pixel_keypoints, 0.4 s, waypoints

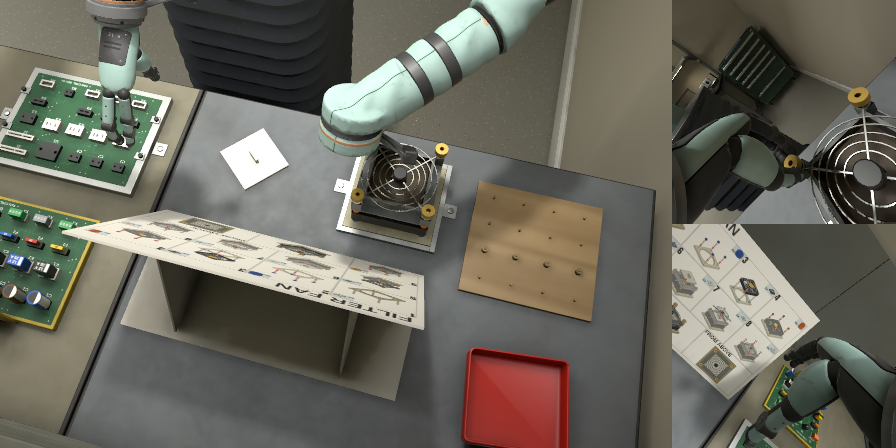R -250 -150 814, 0 39 92, -25 89 -38, 81, tips 13 -10 103, 18 89 104, 3 90 105. L 59 -139 966, 0 40 92, -27 89 -38, 16, tips 14 -23 105, 20 -51 106, 6 -52 106. Base. Camera 933, 0 -39 -92

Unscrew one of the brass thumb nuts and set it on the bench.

R274234500 L541293501538371504536354498t500486496i499503498m500507498 B500500500
